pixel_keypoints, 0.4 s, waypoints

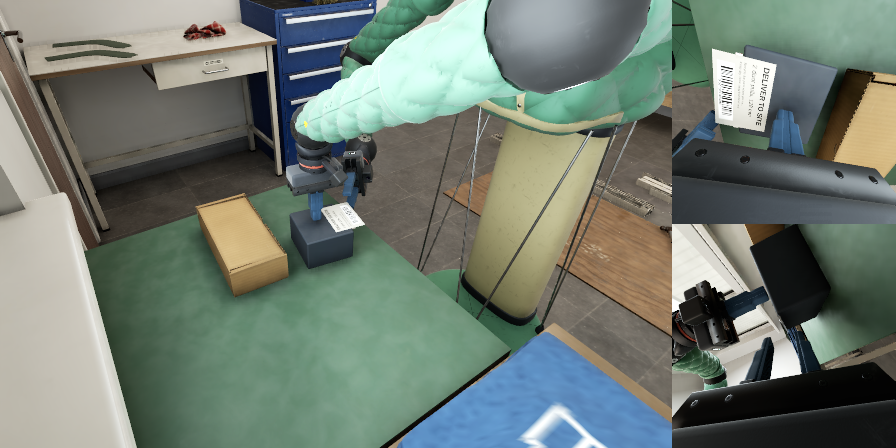R 31 -62 968, -18 69 -70, 18 73 66, 30. L -45 -23 902, -1 80 61, -92 24 -32, 0. Base. Camera 1374, 1 -79 -61

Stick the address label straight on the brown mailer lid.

R518422489509455488512479488 L478417506475488505483485505 B500500500
